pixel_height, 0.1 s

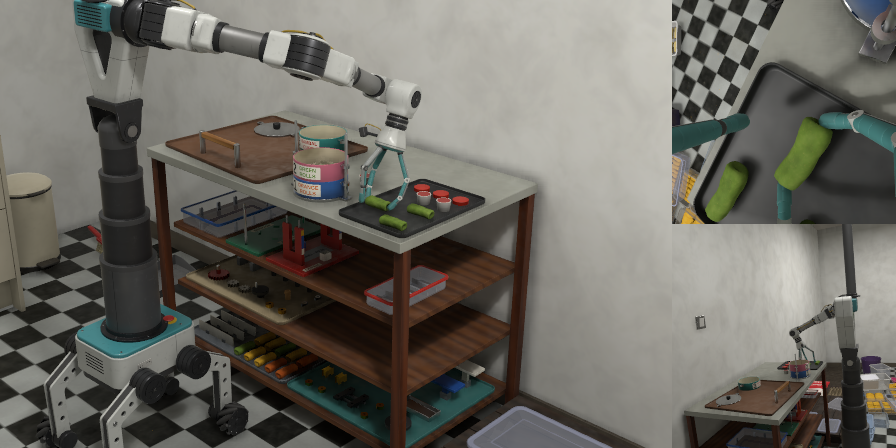R 97 956 2429, -28 92 -27, 66 39 64, 81, tips 0 -46 200, 41 23 199, -41 24 200. Base. Camera 995, 0 39 92, 100 0 0

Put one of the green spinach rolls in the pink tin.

R373179097500500500497t500500500i497500500m503500500 B500500500
